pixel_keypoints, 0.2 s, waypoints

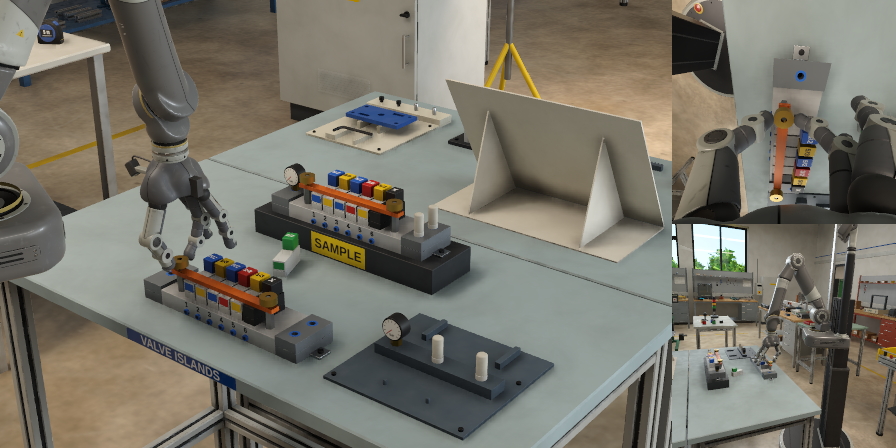R -268 49 1907, 2 91 42, 62 -34 71, 27, tips 0 -26 176, 30 96 176, 0 24 178, -30 94 177. Base. Camera 938, -2 -91 -42

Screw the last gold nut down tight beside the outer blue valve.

R336439498343546495341526502t500497499i500515492m500502499r500517491 B500500500
